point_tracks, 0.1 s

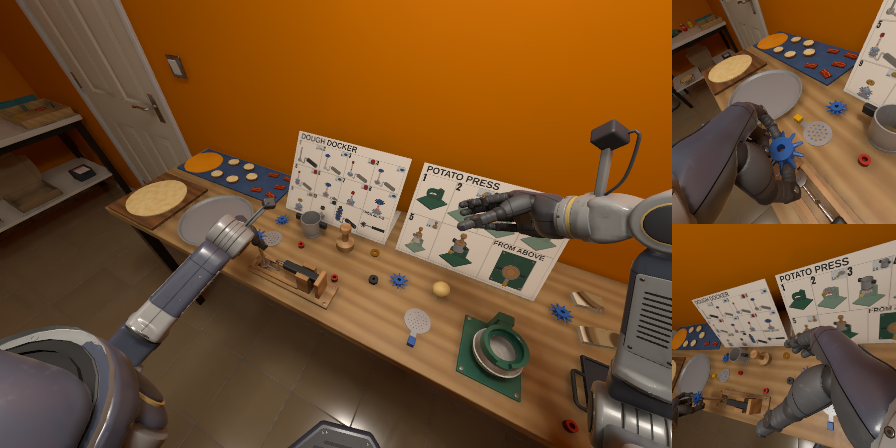R 236 -16 462, -84 19 52, 44 -32 84, 96, tips 15 -12 123, 21 106 124, 4 106 125, -13 107 122, -28 104 102. L -225 41 729, 24 43 87, 69 55 -46, 23, tips 16 -21 106, 16 -73 108, 6 -45 63, -10 -43 56, -22 -42 51. Base. Head 11 46. Camera 693, 0 -70 -72
0: (548.2, 198.4, 0.400)
1: (464.1, 224.5, 0.413)
2: (465.1, 206.0, 0.510)
3: (0.015, -0.012, 0.123)
4: (0.021, 0.106, 0.124)
5: (0.004, 0.106, 0.125)
6: (-0.013, 0.107, 0.122)
7: (-0.028, 0.104, 0.102)
10: (232.3, 218.7, 0.624)
11: (261.0, 241.8, 0.719)
12: (252.8, 233.2, 0.739)
13: (0.016, -0.021, 0.106)
14: (0.016, -0.073, 0.108)
15: (0.006, -0.045, 0.063)
16: (-0.010, -0.043, 0.056)
17: (-0.022, -0.042, 0.051)
base: (0.000, 0.000, 0.000)
head: (0.200, 0.798)

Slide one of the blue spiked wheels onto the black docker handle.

0: (548.2, 198.4, 0.400)
1: (464.0, 224.5, 0.413)
2: (465.1, 206.0, 0.511)
10: (233.0, 219.9, 0.627)
11: (260.0, 241.2, 0.725)
12: (254.7, 235.7, 0.738)
13: (0.017, -0.028, 0.104)
14: (0.017, -0.065, 0.105)
16: (-0.010, -0.042, 0.056)
